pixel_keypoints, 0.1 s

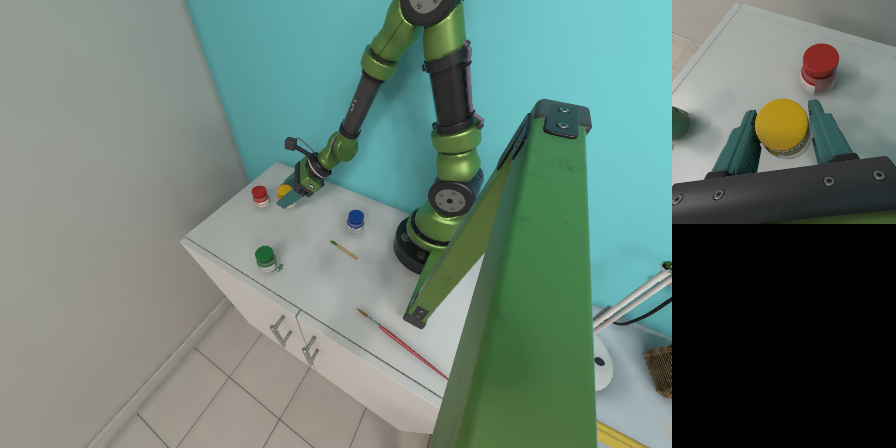R -146 -79 675, -74 48 47, -9 -77 64, 49. Camera 542, 0 -64 -77

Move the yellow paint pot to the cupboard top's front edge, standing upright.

R468423479439476478438452470
